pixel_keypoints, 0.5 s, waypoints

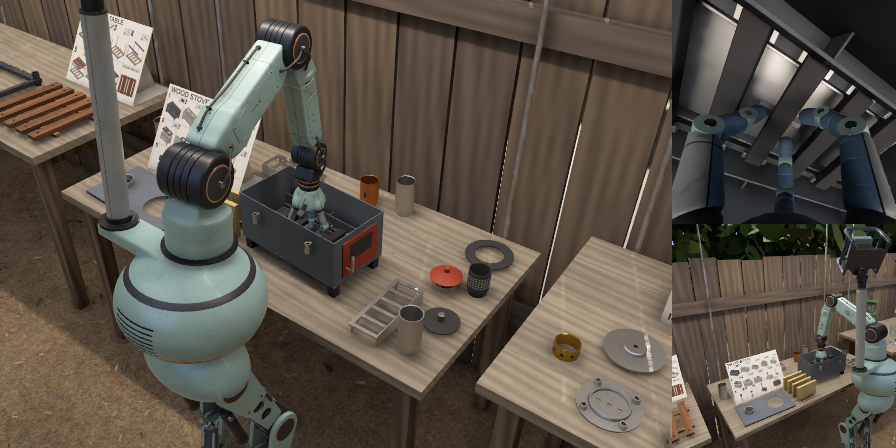R -77 21 1963, -2 83 56, -75 -38 54, 41, tips 0 -32 146, 23 15 145, -22 15 145. Base. Camera 1902, 0 -81 -58

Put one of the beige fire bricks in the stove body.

R472436486481498486462483488t500502500i503500501m497500501 B500500500
